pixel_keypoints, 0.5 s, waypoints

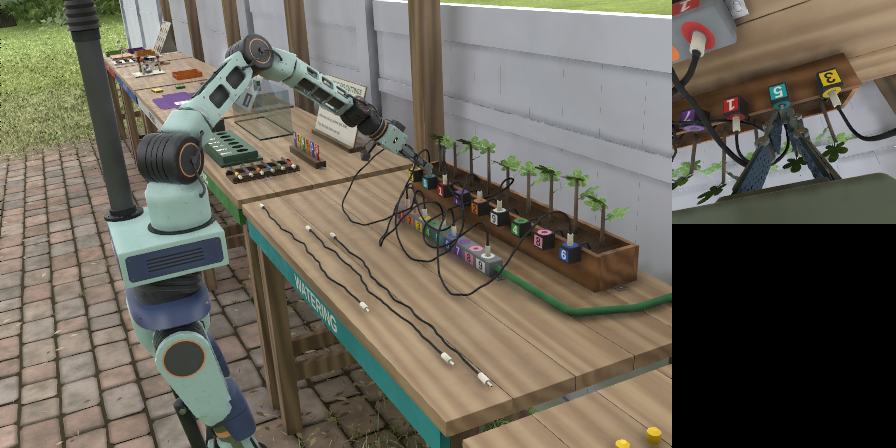R 257 -171 2051, 73 48 48, -38 -30 88, 10. Base. Camera 1595, -9 -93 -36

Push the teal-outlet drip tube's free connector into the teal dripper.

R558391503588425505584422501 B499500500
